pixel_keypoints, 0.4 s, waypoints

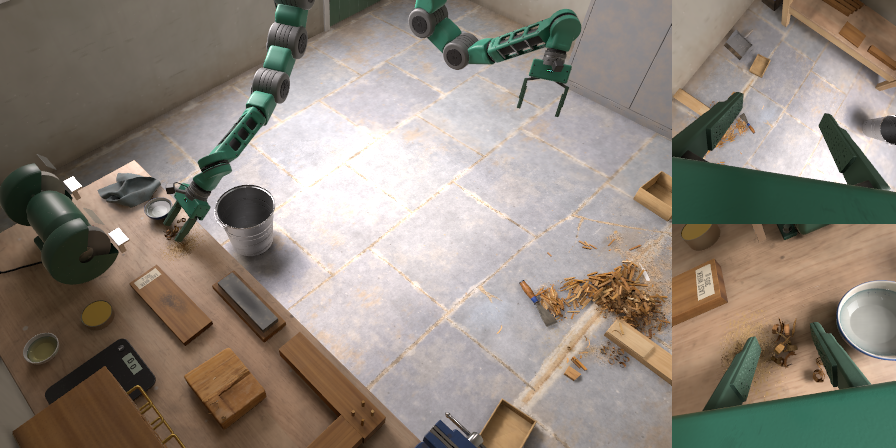R -487 22 1614, -58 77 26, -59 -61 52, 66. L 624 -355 1665, -20 93 30, -90 -30 33, 104. Base. Camera 2147, -1 -64 -77

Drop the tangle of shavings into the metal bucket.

R358462500341516507334503492 L712268500
